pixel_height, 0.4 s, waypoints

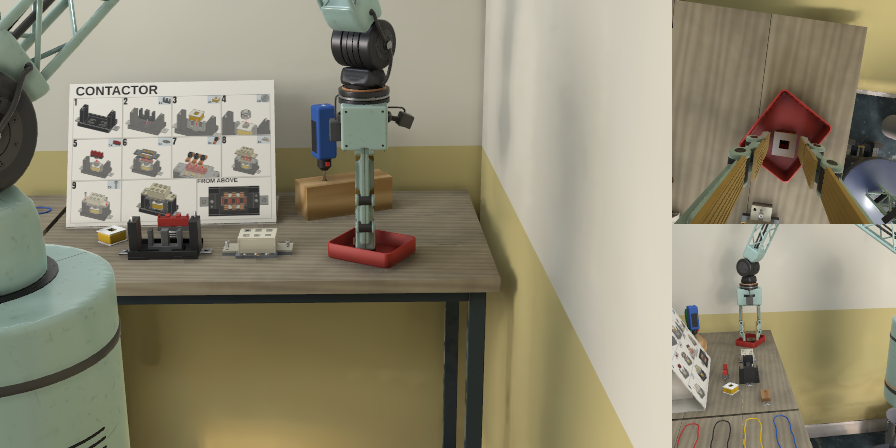R 43 589 1755, 0 100 0, -2 0 -100, 52. Base. Camera 637, -1 31 95, 100 2 0

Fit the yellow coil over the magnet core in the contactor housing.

R341193116500499500504 B500500500
